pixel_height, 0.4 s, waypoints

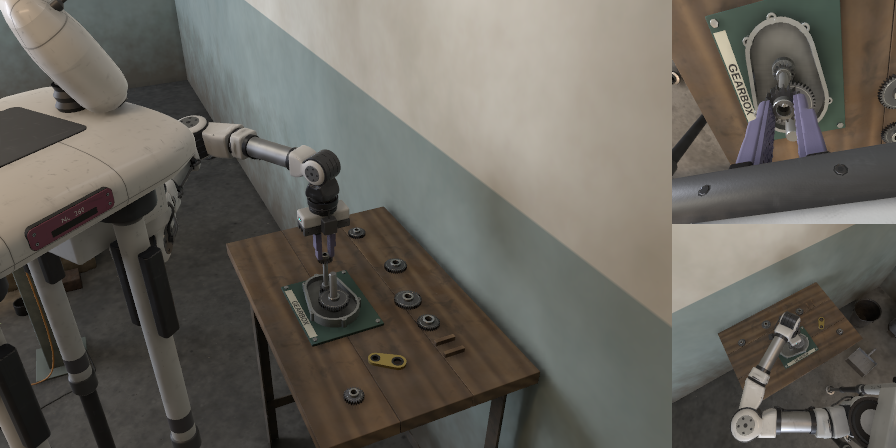R -48 829 1188, 0 100 0, 92 0 39, 19. Base. Camera 976, -1 53 85, 100 3 0

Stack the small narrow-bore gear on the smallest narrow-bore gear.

R324254138500500500481 B500500500
